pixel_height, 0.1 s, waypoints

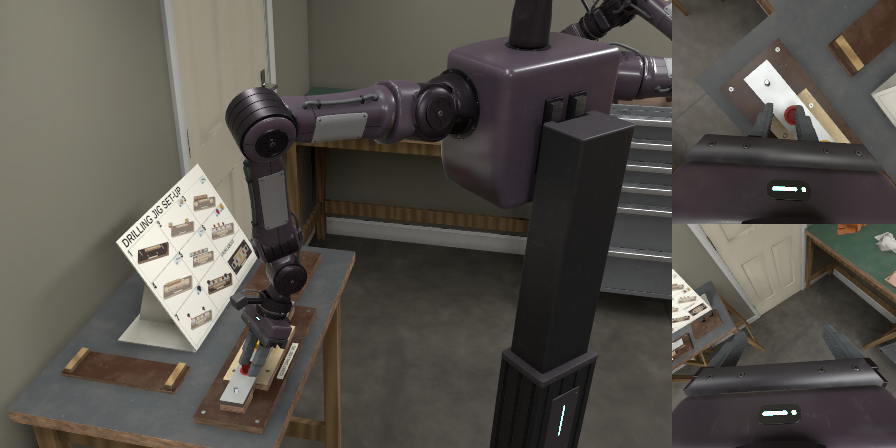R 531 453 1732, -58 65 48, 68 7 73, 110. L -180 893 1073, -38 90 -21, -52 -2 85, 31. Base. Camera 968, 0 47 88, 100 1 0

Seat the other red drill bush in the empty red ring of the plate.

R544055517500500500500 L250349091499500497526 B500500500
